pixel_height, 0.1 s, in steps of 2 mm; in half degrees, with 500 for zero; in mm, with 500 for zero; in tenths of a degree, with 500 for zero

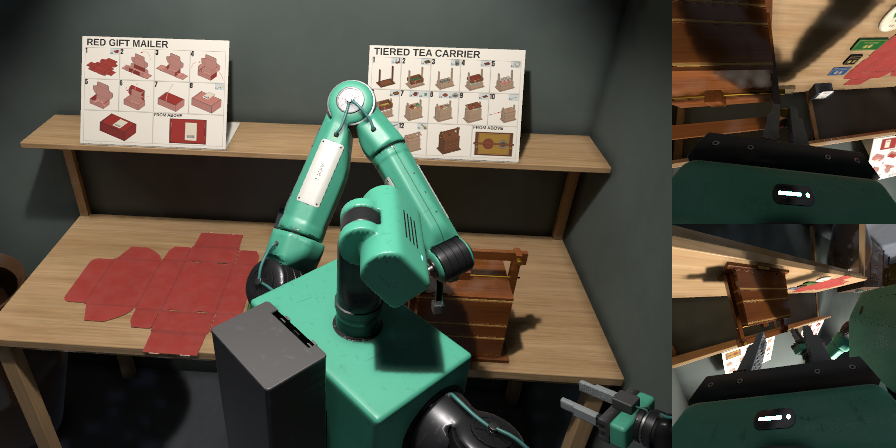R 474 881 747, -61 28 74, -77 2 -64, 55. L 198 807 1044, -14 68 72, -97 -25 5, 12. Base. Camera 1868, 1 55 84, 100 -1 0

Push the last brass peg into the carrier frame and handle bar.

R576395493 L418267531500500500496 B500500500
